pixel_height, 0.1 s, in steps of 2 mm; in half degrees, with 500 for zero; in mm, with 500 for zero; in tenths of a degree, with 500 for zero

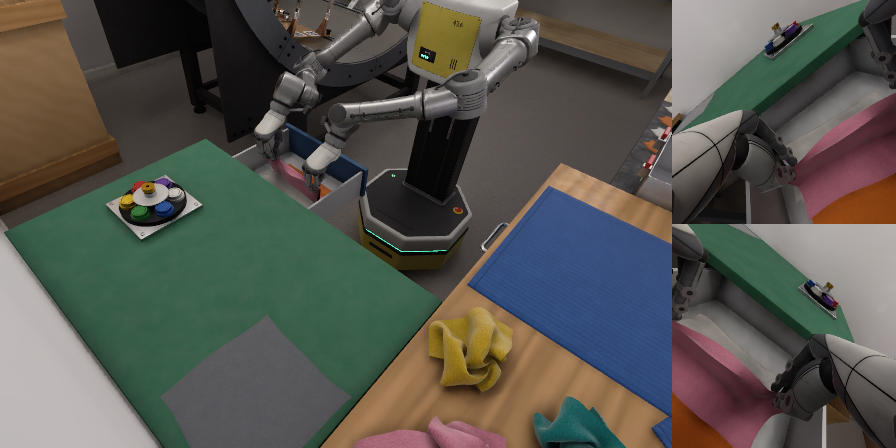R -173 816 1100, -1 100 -2, -64 -2 -77, 0, tips 16 36 134, 25 49 134, 7 49 135, -11 46 60. L -23 823 965, -1 100 -1, 69 2 72, 0, tips 17 -39 135, 27 -52 135, 6 -53 136, -11 -46 60. Base. Camera 1593, 4 71 70, 100 -6 0

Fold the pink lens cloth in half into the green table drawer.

R269156387t501513496i498495498m499495497r500500500 L313186384500500500501t502483495i497507497m499507496r500501501 B500500500
